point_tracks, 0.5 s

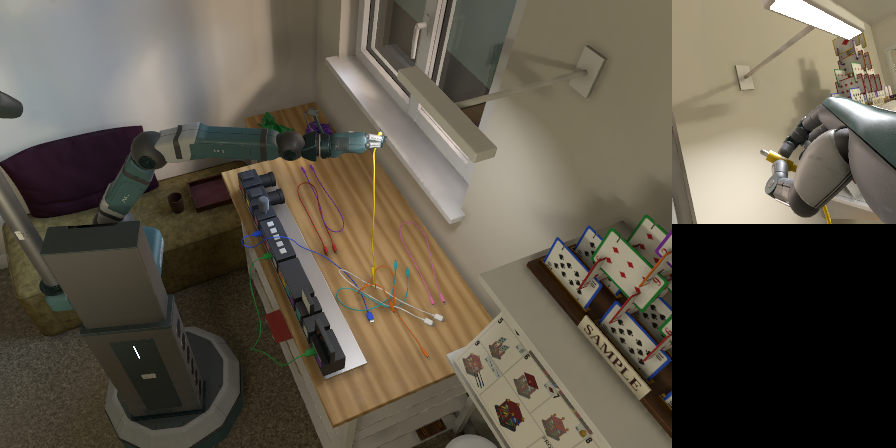R 118 -219 1365, 80 -13 58, 60 18 -78, 0, tips 17 34 107, 19 53 108, 6 45 63. Base. Camera 2351, 4 -66 -75
0: (344.0, 140.0, 1.295)
1: (378.1, 137.8, 1.373)
2: (383.3, 138.3, 1.357)
3: (0.017, 0.034, 0.107)
4: (0.019, 0.053, 0.108)
5: (0.006, 0.045, 0.063)
base: (0.000, 0.000, 0.000)

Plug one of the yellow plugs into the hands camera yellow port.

0: (344.4, 131.8, 1.276)
1: (379.0, 130.1, 1.354)
2: (384.3, 130.4, 1.338)
3: (0.018, 0.046, 0.100)
4: (0.023, 0.038, 0.097)
